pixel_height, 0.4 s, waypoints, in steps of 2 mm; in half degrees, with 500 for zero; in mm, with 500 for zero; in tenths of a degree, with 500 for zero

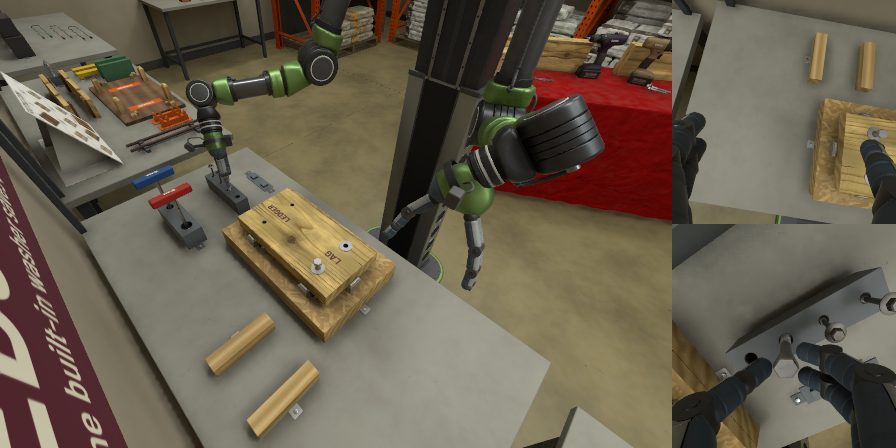R -346 605 776, 0 100 0, -36 0 93, 21, tips 0 -19 146, 12 19 147, -12 19 147. L 158 392 302, -30 88 -36, -77 0 64, 126, tips 0 75 145, 12 -73 147, -12 -74 147. Base. Camera 1525, 1 73 68, 100 -2 0

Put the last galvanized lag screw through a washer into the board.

R224174460499500499479t500504500i500495500m500493500 L427253566502500500500t500500500i500500499m500500500 B500500500
